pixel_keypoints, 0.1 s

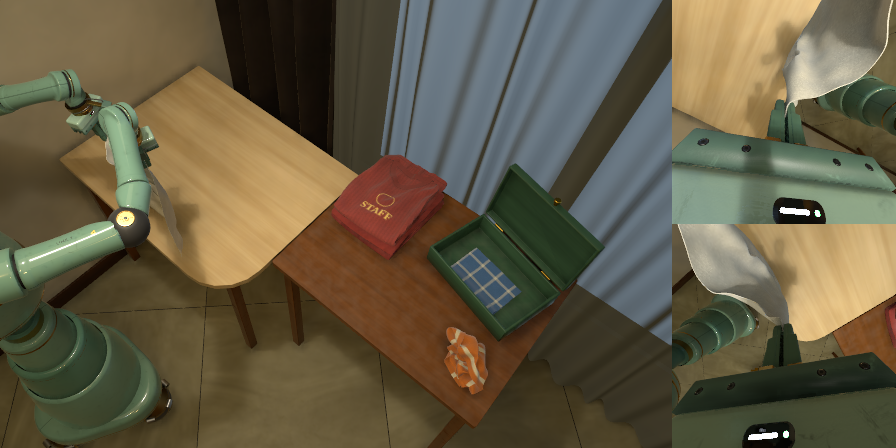R -533 -171 1511, -1 39 92, 88 -44 19, 2. L -689 -262 1615, 17 52 84, -41 81 -42, 2. Base. Camera 1615, 2 -54 -84

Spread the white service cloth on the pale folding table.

R295379494306415495311411494 L246324485265369489268364486
